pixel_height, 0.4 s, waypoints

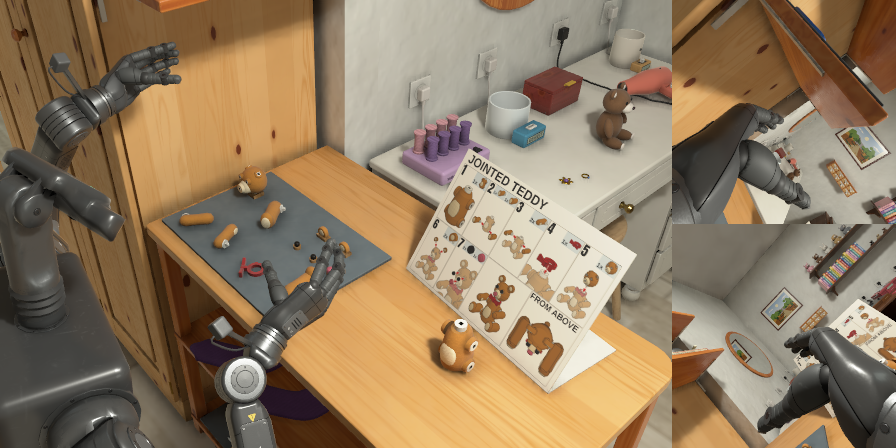R -65 736 879, -3 -17 99, 93 -37 -3, 96, tips 15 -12 123, 21 106 124, 4 106 125, -13 107 122, -28 104 102. L -302 535 1189, 97 -10 23, 23 7 -97, 96, tips 15 12 123, 21 -106 124, 4 -106 125, -13 -107 122, -28 -104 102. Base. Camera 1028, 0 61 80, 100 1 0

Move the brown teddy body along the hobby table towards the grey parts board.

R298256292500500500477t500500500i494500500m502437456r502432456l507435482 L172063492m500500500 B500500500
